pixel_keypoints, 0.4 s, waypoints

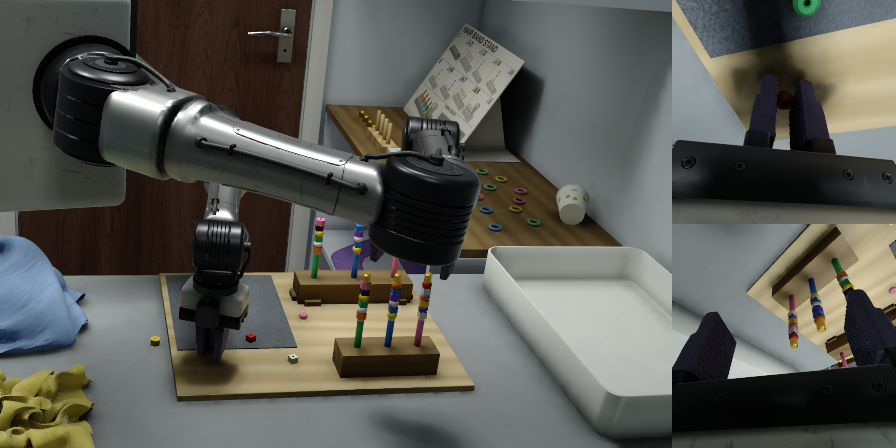R 110 50 1406, -11 91 39, -92 -24 30, 94. L -193 189 1518, -11 91 39, 98 16 -11, 15. Base. Camera 831, 11 -91 -39

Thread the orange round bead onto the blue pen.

R587433500 L419513526423616527405613524 B500500500
